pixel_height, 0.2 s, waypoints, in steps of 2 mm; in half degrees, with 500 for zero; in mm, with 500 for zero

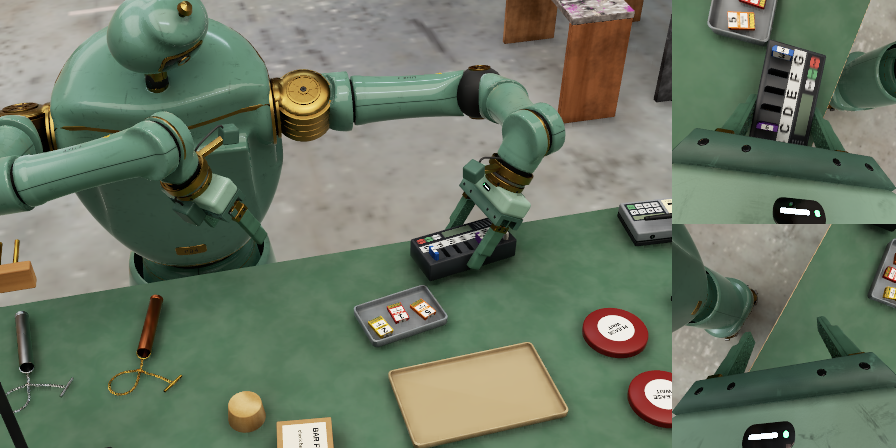R -188 839 1029, 36 89 27, 79 -13 -60, 88. L 160 913 1052, -47 86 -21, -38 1 92, 70. Camera 1801, -3 63 77, 100 4 0

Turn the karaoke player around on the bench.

R252230482512524491501 L433246444500502500490
